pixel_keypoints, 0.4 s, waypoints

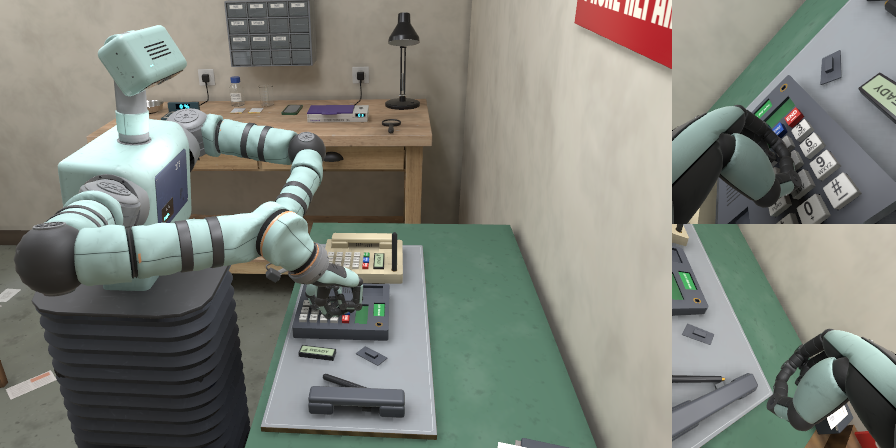R 9 150 943, 4 90 43, 94 -18 29, 0, tips 15 33 90, 17 42 91, 6 37 57. L -20 187 1263, 4 92 40, -100 2 7, 0, tips 14 -33 89, 16 -42 90, 5 -36 62. Base. Camera 756, -3 -90 -43

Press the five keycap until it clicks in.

R503540500500640500512636500t500502499i500499499m500500500 L487553500485627500494627500t500498501i500500501m500500500 B500500500
